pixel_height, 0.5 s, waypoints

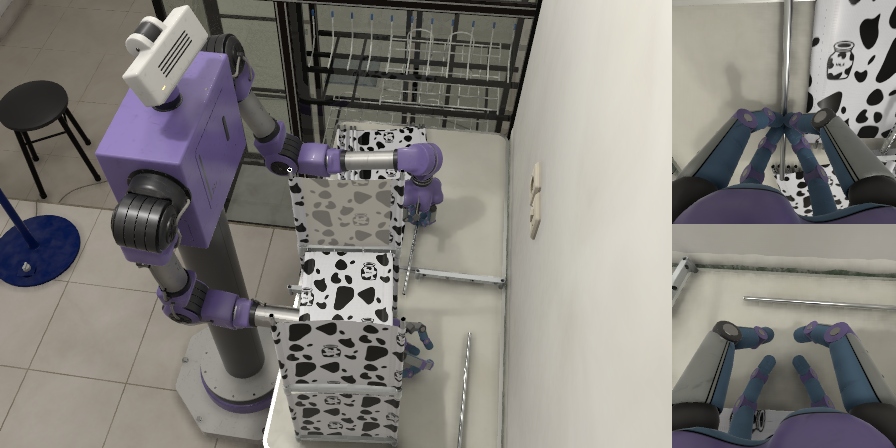R 155 1684 811, 75 66 2, -49 57 -66, 47, tips 0 -33 179, 33 0 179, 0 33 179, -33 0 179. L 182 1697 1276, 0 100 0, -83 0 -56, 7, tips 0 13 177, 14 0 177, 1 -13 178, -13 1 178. Camera 1743, -3 80 60, 100 4 0

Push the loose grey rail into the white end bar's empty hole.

R420356059500500500501t500500499i500500500m500500500r499500500 L414225045459496508493t500499499i496500498m499503498r503500498
